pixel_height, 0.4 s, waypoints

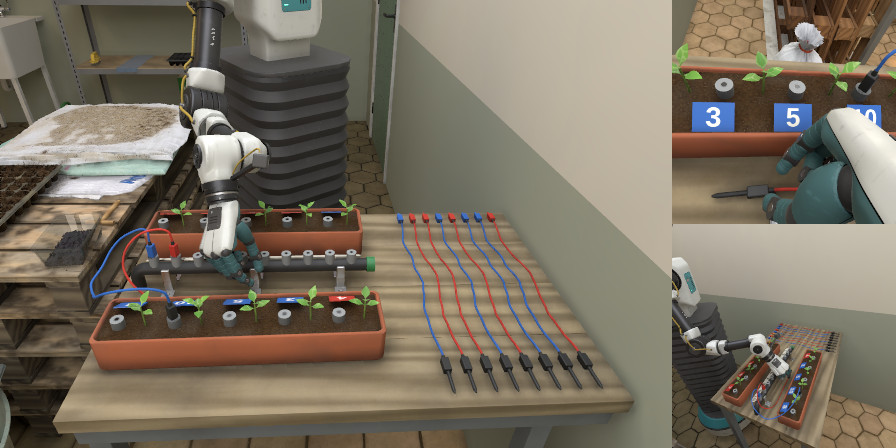R -145 515 644, 45 89 0, -32 16 -93, 10, tips 15 29 125, 15 65 126, 6 43 75, -10 40 66, -21 39 60. Base. Camera 586, 1 53 85, 100 -1 0

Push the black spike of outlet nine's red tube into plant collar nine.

R253282047500501499501t500500500i500500500m500500500r500500500l500500500 B500500500
